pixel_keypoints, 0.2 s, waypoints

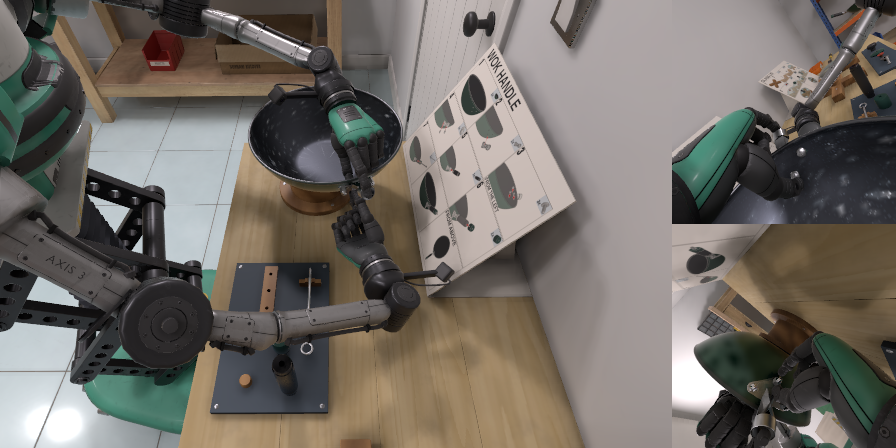R 35 -50 726, -28 -96 6, -18 11 98, 6, tips 14 32 125, 16 62 126, 6 44 74, -10 40 66, -21 39 60. L 38 -70 698, 19 90 39, -32 -32 89, 44, tips 15 -9 125, 15 -92 125, 6 -45 63, -10 -43 56, -22 -42 51. Base. Camera 646, -1 -62 -78

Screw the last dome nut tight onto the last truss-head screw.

R536552500520456504517459496t501506500i500494500m500500500r500500500l500500500 L508338502515436492525446511t501482499i501514501m500501500r500500500l501501500 B500500500
